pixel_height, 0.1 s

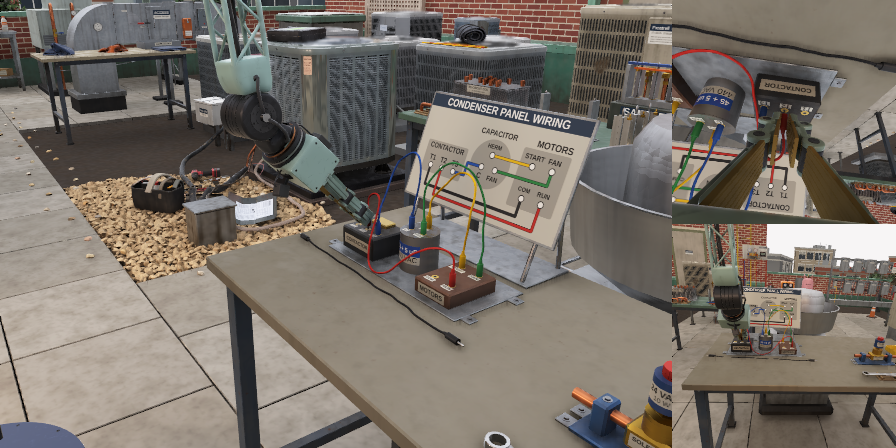R 49 438 1184, 59 70 40, -56 0 83, 10. Base. Camera 535, 0 36 93, 100 1 0

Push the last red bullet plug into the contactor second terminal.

R359218084499500501490 B500500500
